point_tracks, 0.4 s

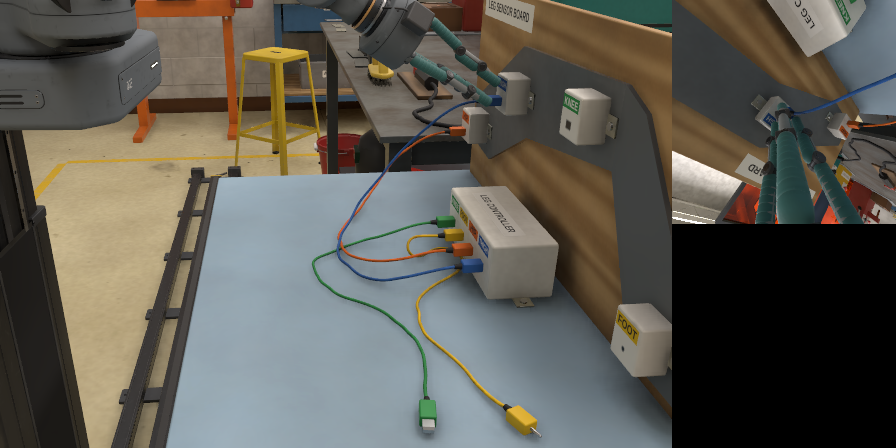R 225 -204 1035, 83 46 31, -54 79 29, 25. Base. Camera 460, 0 -91 -40
0: (420.0, 46.6, 0.998)
1: (491.4, 76.7, 1.029)
2: (473.5, 101.5, 1.042)
base: (0.000, 0.000, 0.000)

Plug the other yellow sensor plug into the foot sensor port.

0: (417.6, 42.5, 0.995)
1: (490.0, 72.0, 1.025)
2: (470.8, 98.6, 1.039)
